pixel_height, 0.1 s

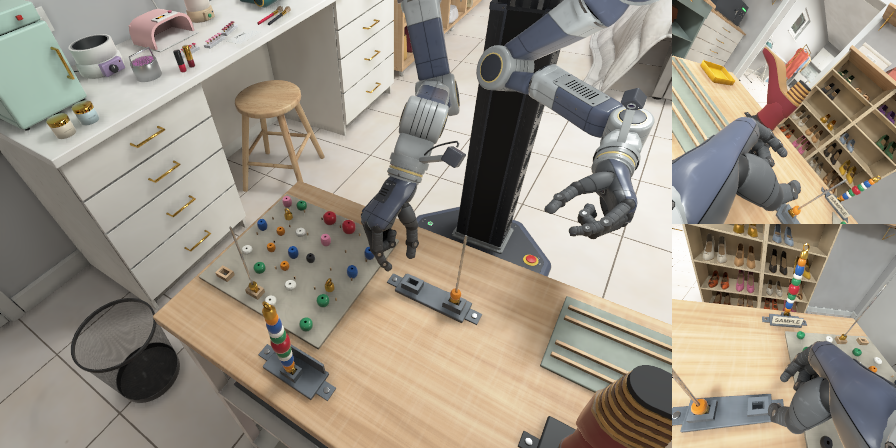R 55 578 480, 19 93 -32, -87 1 -50, 19, tips 15 23 124, 15 71 125, 7 44 74, -10 40 66, -21 39 59. L 302 480 456, -93 18 -32, -32 0 95, 21, tips 15 -21 125, 15 -72 125, 6 -44 74, -10 -40 66, -22 -39 60. Base. Camera 652, -7 71 70, 100 9 0

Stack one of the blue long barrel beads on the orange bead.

R370251076500503500499t500501500i500500500m500500499r500500500l500500499 L565217172500500500501t500500500i500500500m500500499l500500500 B500500500
